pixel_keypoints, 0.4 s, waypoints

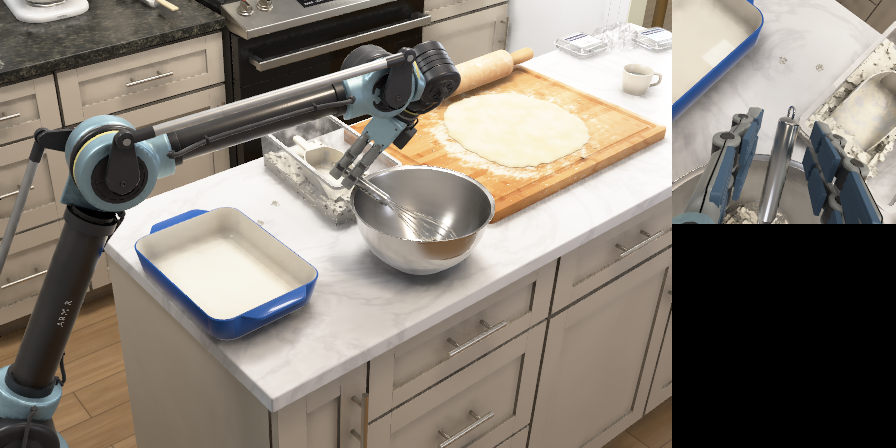R 29 -104 1697, -51 58 63, 40 -49 77, 48. Camera 1005, 1 -84 -55

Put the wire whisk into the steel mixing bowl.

R548299480505387474525354486
